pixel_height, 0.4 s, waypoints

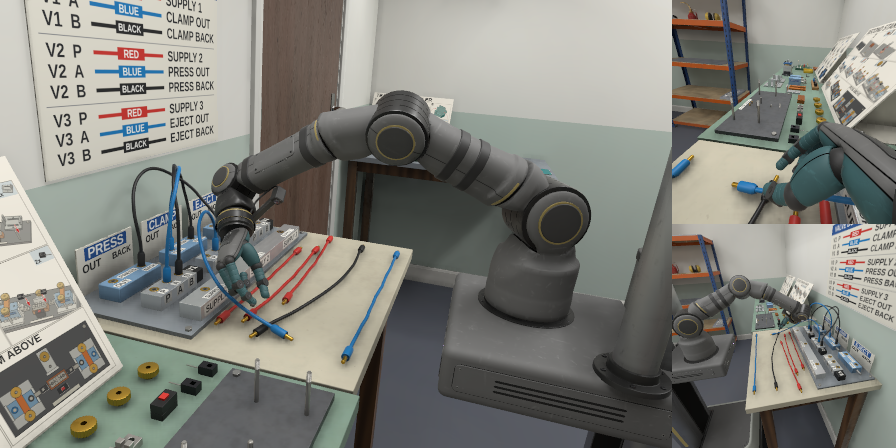R -96 345 677, 58 75 -33, -47 -3 -88, 10, tips 12 24 104, 13 55 105, 5 36 62. Base. Camera 402, 2 31 95, 100 -7 0

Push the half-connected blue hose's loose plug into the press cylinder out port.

R258306038500500500501t500500500i500500500m500500500
